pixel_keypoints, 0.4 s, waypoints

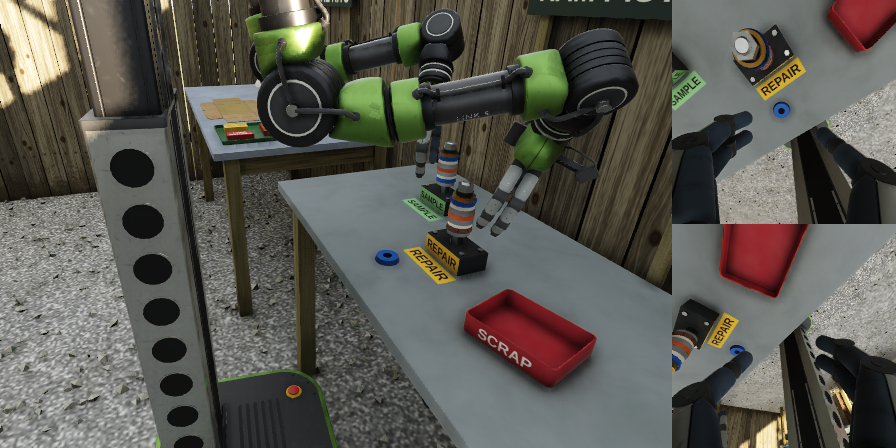R 243 -17 668, -36 79 49, -40 35 -85, 69, tips 0 -44 146, 12 42 147, -12 42 147. L 175 -123 864, -2 89 46, -33 43 -84, 69, tips 0 44 146, 12 -42 147, -12 -42 147. Base. Camera 520, 2 -89 -45

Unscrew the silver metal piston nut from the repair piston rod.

R701378501659467503652497497t500500500i500500500m500500500 L593314500582417497590395503t500500500i500500500m500500500 B570494513
